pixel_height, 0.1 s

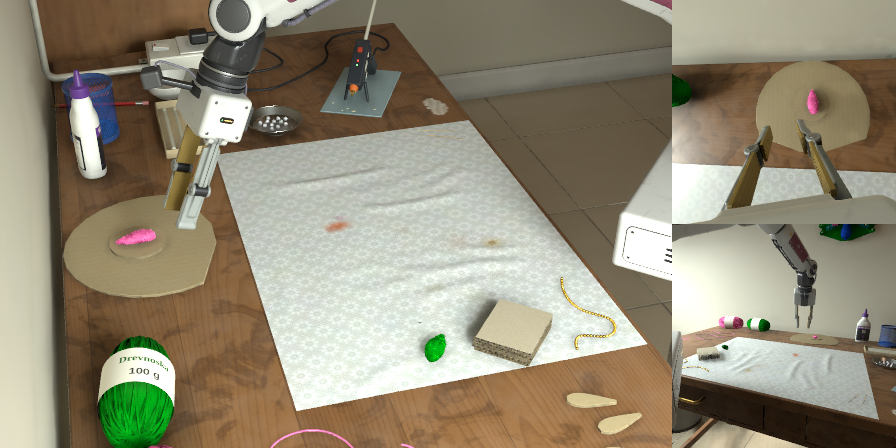R -221 716 1148, -35 92 -16, -44 -1 90, 42. Camera 805, -1 55 84, 100 2 0

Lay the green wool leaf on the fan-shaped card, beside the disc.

R224221088507482488500
